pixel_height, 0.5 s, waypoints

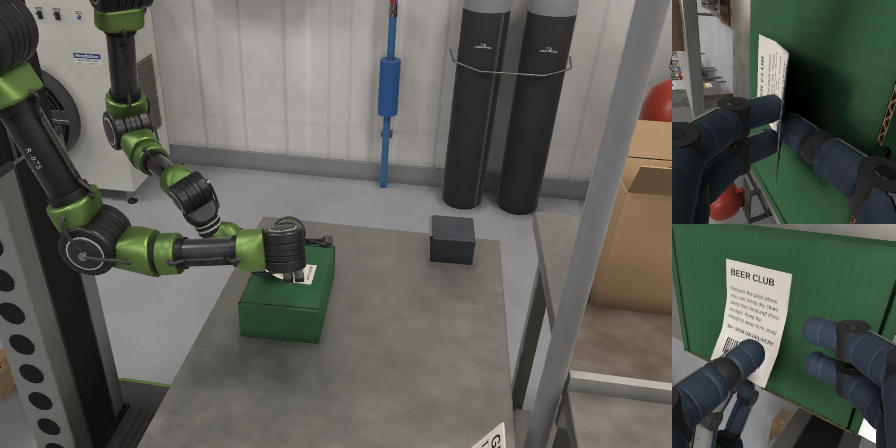R -78 773 1096, 4 86 50, 7 50 -86, 22, tips 0 -20 145, 12 19 146, -12 19 146. L -144 827 1186, 88 45 -13, -45 89 7, 0, tips 0 5 145, 12 -9 146, -12 -8 146. Base. Camera 943, 1 52 85, 100 -1 0

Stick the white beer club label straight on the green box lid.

R294255144500500500501t500500500i500500500m500499500 L268262114501497505501t500492496i500505498m500506498 B500500500
